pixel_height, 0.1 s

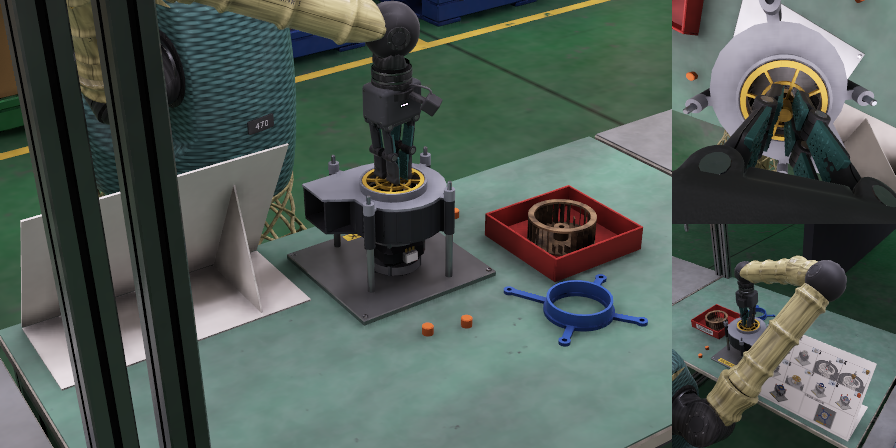R 57 796 1611, -1 100 0, -77 0 -64, 13. Base. Camera 987, -2 49 87, 100 4 0

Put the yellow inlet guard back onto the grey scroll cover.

R392168188500500500519 B500500500
